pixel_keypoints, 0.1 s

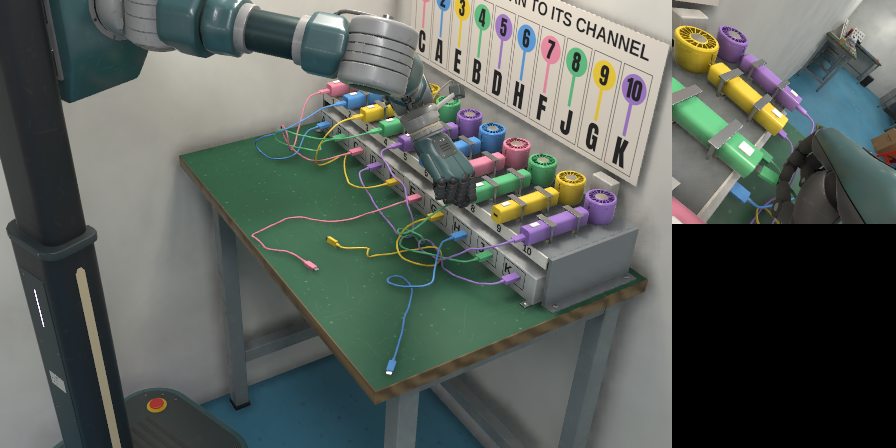R 212 -33 1464, 5 83 55, 60 42 -68, 0, tips 18 39 107, 19 52 109, 6 46 62, -10 43 55, -22 42 50. Base. Camera 892, 0 -83 -55

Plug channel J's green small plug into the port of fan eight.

R618383501t501511493i502490493m500500499r499500500l500500500 B500500500
